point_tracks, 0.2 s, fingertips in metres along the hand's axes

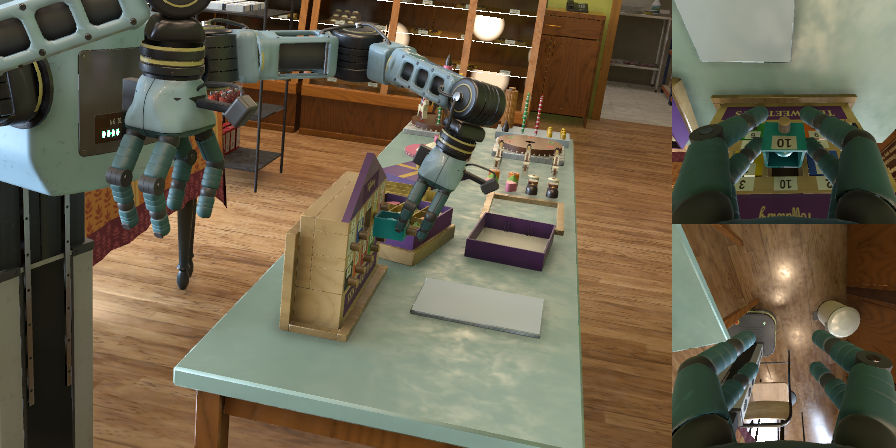R -166 -14 839, -9 94 32, -44 25 -86, 54, tips 19 -35 131, 19 35 131, -19 35 131, -19 -36 131. L 129 -1 1387, -40 84 36, -26 27 -93, 29, tips 19 23 131, 19 -23 131, -19 -28 132, -19 28 132. Base. Camera 582, 9 -94 -32
0: (170.6, 87.9, 0.801)
1: (189.1, 200.1, 0.871)
2: (143.8, 217.8, 0.807)
3 thumb: (0.019, -0.035, 0.131)
4 index: (0.019, 0.035, 0.131)
5 middle: (-0.019, 0.035, 0.131)
6 ring: (-0.019, -0.036, 0.131)
10: (446.8, 158.4, 1.344)
11: (411.5, 226.7, 1.364)
12: (416.8, 218.4, 1.410)
13 thumb: (0.019, 0.023, 0.131)
14 index: (0.019, -0.023, 0.131)
15 middle: (-0.019, -0.028, 0.132)
16 ring: (-0.019, 0.028, 0.132)
base: (0.000, 0.000, 0.000)

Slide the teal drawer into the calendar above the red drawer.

0: (170.6, 88.3, 0.800)
1: (189.1, 200.6, 0.870)
2: (143.7, 218.3, 0.807)
5 middle: (-0.019, 0.036, 0.131)
6 ring: (-0.019, -0.035, 0.131)
10: (444.4, 158.1, 1.344)
11: (408.7, 226.1, 1.365)
12: (413.8, 217.5, 1.411)
14 index: (0.019, -0.023, 0.130)
15 middle: (-0.019, -0.002, 0.123)
16 ring: (-0.019, 0.000, 0.122)
